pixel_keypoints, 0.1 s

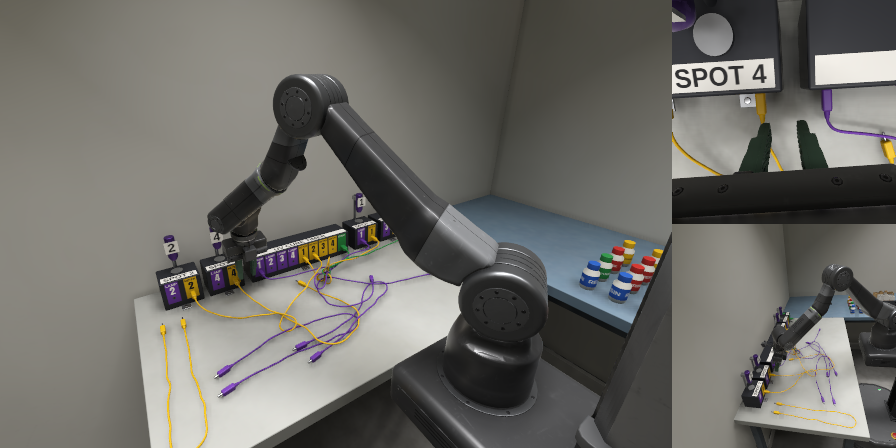R -258 140 964, -10 83 55, 83 -24 50, 27. Base. Camera 585, -2 -91 -40

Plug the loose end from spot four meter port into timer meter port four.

R427518511421572507434564510 B500500500
